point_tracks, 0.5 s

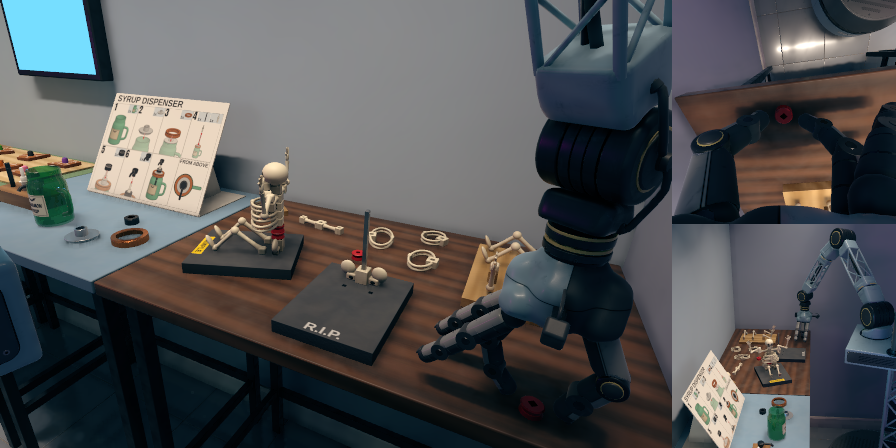R 231 191 461, -2 92 38, -81 -24 53, 39, tips 0 -33 176, 30 123 159, 0 30 178, -30 125 157. Camera 380, 3 -92 -38
0: (560.0, 300.0, 0.415)
1: (564.1, 400.9, 0.445)
2: (508.5, 377.1, 0.477)
3: (0.000, -0.033, 0.176)
4: (0.030, 0.123, 0.159)
5: (0.000, 0.030, 0.178)
6: (-0.030, 0.125, 0.157)

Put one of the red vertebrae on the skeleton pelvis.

0: (557.4, 310.3, 0.419)
1: (561.9, 409.4, 0.450)
2: (506.9, 385.3, 0.481)
3: (0.000, -0.032, 0.176)
4: (0.030, 0.125, 0.157)
6: (-0.030, 0.124, 0.157)
